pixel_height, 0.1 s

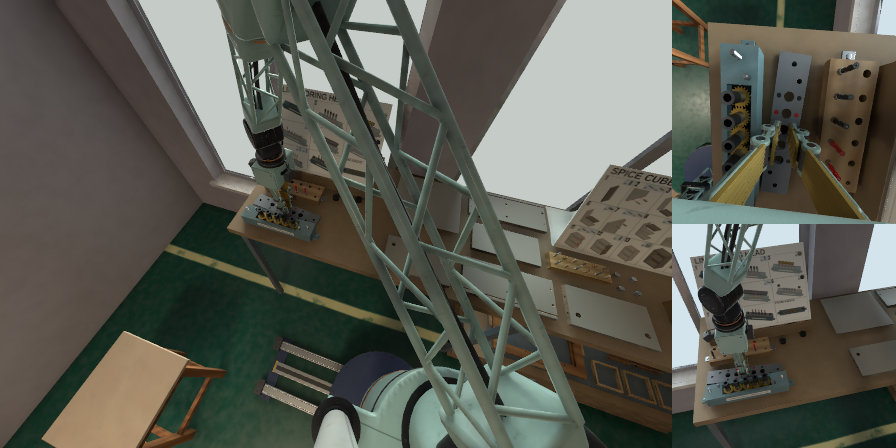R -198 749 572, 0 100 0, 39 1 92, 16. Base. Camera 782, 0 84 55, 100 0 0

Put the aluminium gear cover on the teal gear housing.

R285205024501497500499 B500500500
